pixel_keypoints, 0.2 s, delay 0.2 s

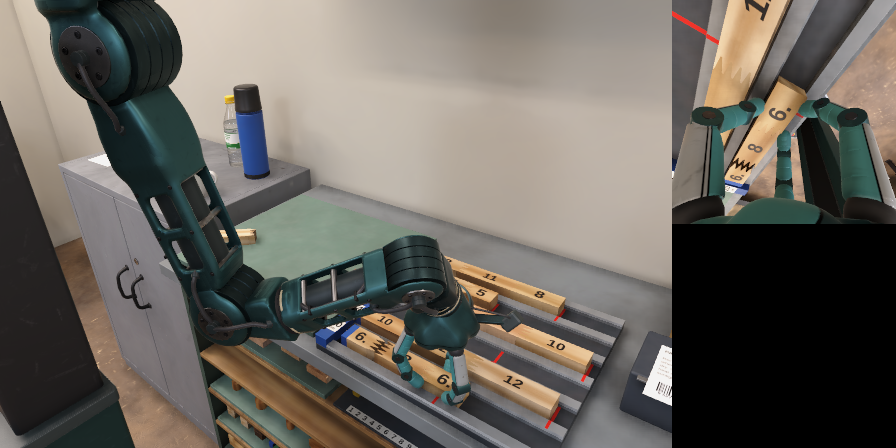R 148 229 714, 6 88 47, -66 38 -65, 43, tips 0 -34 152, 24 14 151, -24 14 151. Base. Camera 579, -5 -89 -46

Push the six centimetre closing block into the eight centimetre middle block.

R587624525593706516576734530t500512496i499493499m500494499 B500500500
